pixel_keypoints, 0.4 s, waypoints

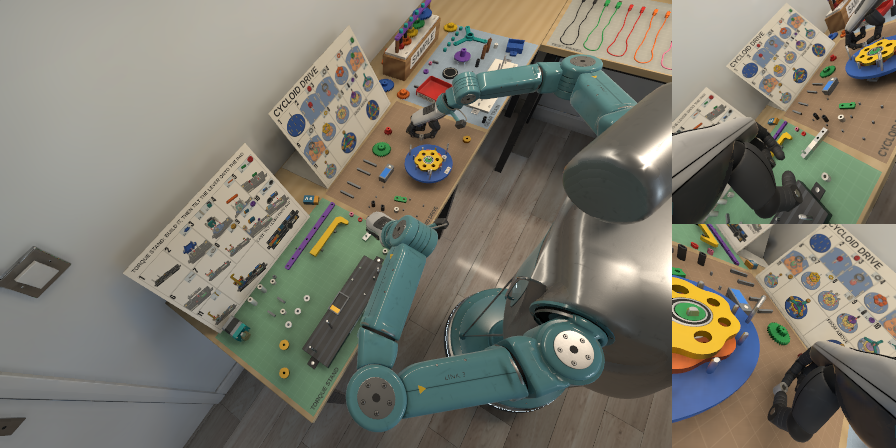R 284 -288 1144, 13 47 87, -97 -14 22, 2, tips 18 34 106, 18 57 108, 6 44 65. L 118 40 866, 13 47 87, 62 65 -44, 10, tips 17 -29 106, 18 -65 107, 6 -43 74. Base. Camera 916, -13 -47 -87

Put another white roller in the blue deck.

R589306439587352446583351444t500501499i500496498m500500500 L545488500548526502542517498t500500500i500500500m500500499 B500500500
